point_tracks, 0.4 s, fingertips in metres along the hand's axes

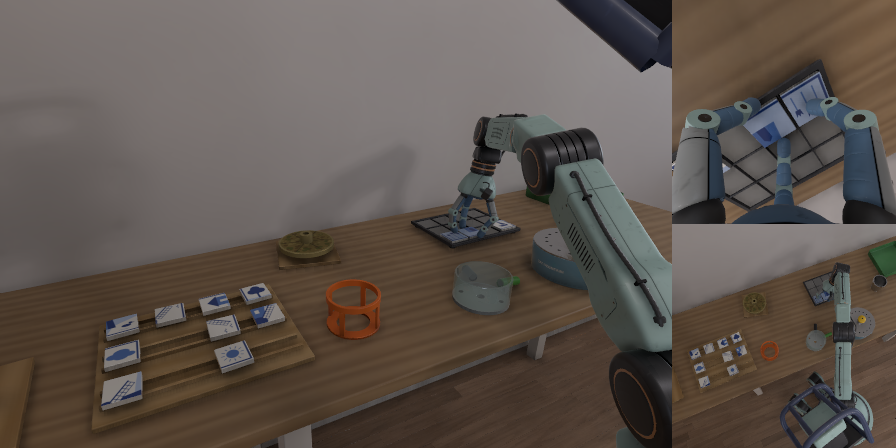R 346 11 1110, -17 94 30, -81 -30 50, 60, tips 0 -39 147, 32 18 146, -33 19 146. Base. Camera 1260, -2 -92 -39
0: (477.3, 183.5, 1.075)
1: (480.0, 231.9, 1.091)
2: (450.9, 222.7, 1.130)
3 thumb: (0.000, -0.039, 0.147)
4 index: (0.032, 0.018, 0.146)
5 middle: (-0.033, 0.019, 0.146)
base: (0.000, 0.000, 0.000)

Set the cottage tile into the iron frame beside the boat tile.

0: (470.4, 173.1, 1.051)
1: (474.8, 223.5, 1.062)
2: (441.2, 212.8, 1.108)
3 thumb: (0.000, -0.044, 0.147)
4 index: (0.038, 0.021, 0.146)
5 middle: (-0.038, 0.022, 0.146)
